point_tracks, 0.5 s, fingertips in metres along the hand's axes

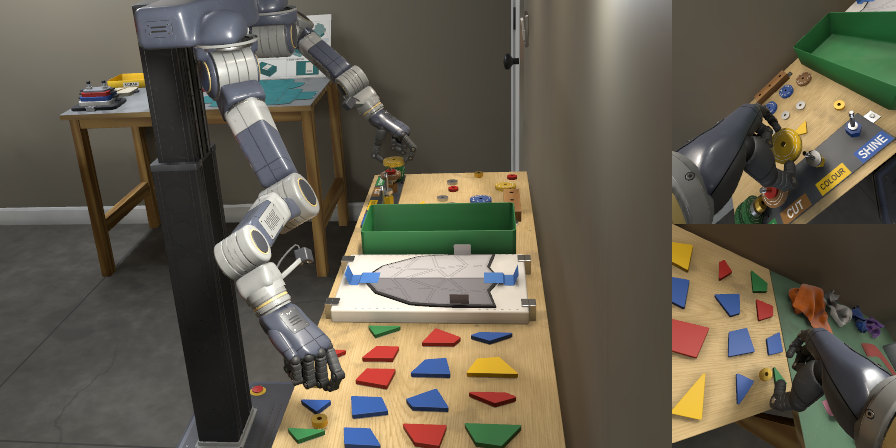R -34 253 1256, 8 92 38, 72 20 -66, 24, tips 16 20 106, 17 74 108, 6 44 74, -10 40 66, -22 39 60. L 152 -159 2106, 5 95 30, -92 -7 37, 33, tips 15 -14 111, 15 -79 110, 6 -45 62, -10 -43 56, -22 -42 51. Base. Camera 775, -8 -92 -38
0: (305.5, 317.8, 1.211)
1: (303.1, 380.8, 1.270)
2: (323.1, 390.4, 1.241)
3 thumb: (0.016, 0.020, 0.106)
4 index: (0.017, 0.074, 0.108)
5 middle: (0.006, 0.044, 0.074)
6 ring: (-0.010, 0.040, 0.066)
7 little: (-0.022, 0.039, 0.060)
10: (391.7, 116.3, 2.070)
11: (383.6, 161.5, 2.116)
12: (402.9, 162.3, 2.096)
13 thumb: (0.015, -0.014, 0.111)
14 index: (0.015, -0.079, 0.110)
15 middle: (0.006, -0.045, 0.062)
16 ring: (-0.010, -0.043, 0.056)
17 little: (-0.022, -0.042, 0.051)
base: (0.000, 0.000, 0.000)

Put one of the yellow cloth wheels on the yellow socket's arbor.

0: (305.8, 317.7, 1.210)
1: (303.3, 380.8, 1.270)
2: (323.4, 390.4, 1.241)
3 thumb: (0.016, 0.019, 0.107)
7 little: (-0.021, 0.039, 0.060)
10: (383.6, 121.6, 2.064)
11: (378.4, 166.9, 2.108)
12: (391.9, 167.6, 2.093)
13 thumb: (0.015, -0.019, 0.110)
14 index: (0.016, -0.075, 0.109)
15 middle: (0.006, -0.044, 0.063)
16 ring: (-0.010, -0.042, 0.056)
17 little: (-0.021, -0.042, 0.052)
